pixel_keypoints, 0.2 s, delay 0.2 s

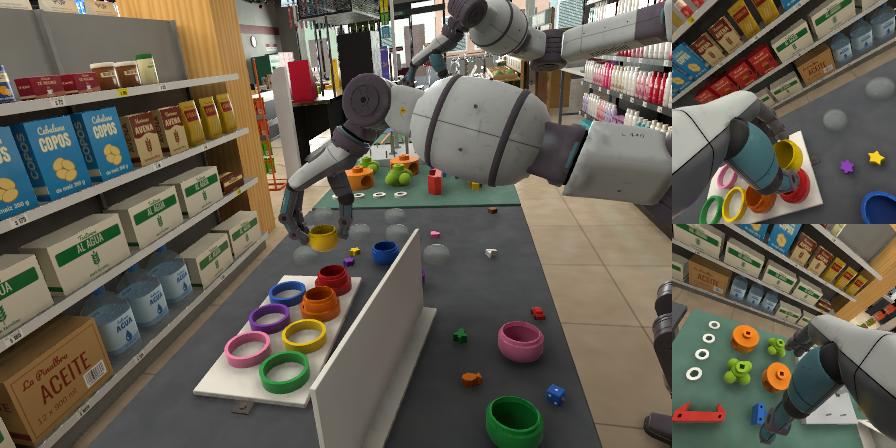R 280 -393 1310, 12 93 35, -80 -12 58, 119, tips 21 -14 152, 30 130 154, 6 130 155. L -25 12 803, 11 93 35, 98 -5 -18, 50, tips 21 -21 154, 30 -93 155, 5 -91 155. Base. Camera 402, -12 -93 -35

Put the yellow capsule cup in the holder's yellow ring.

R589243500612304500570308500t500500500 L461442367491546372454547378t500497500i500501500m500501500 B500500500
